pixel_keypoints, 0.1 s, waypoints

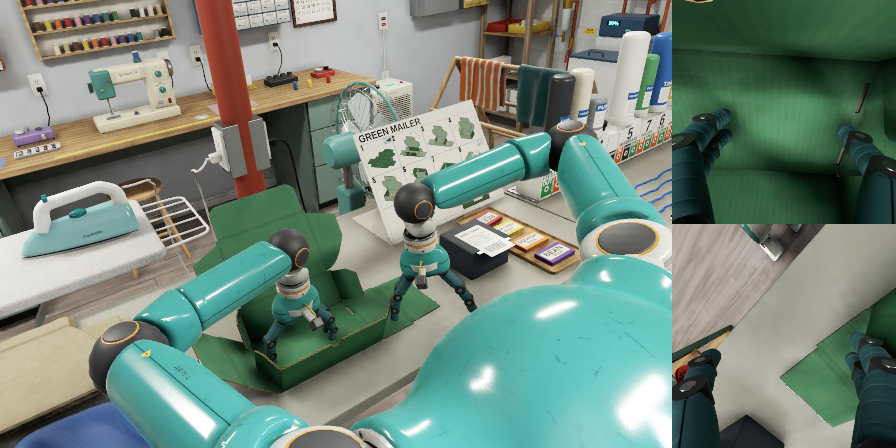R 189 165 933, 22 86 46, -96 11 26, 126, tips 0 -75 145, 12 74 146, -12 73 147. L -68 234 928, 5 82 58, -84 35 -41, 109, tips 0 64 145, 12 -62 147, -12 -63 147. Base. Camera 674, -9 -86 -49

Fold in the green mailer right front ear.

R572537515616598536547623499t500501500i500500500m500501499 L458619506440705510491664503t500487502i500507501m500500500 B500500500
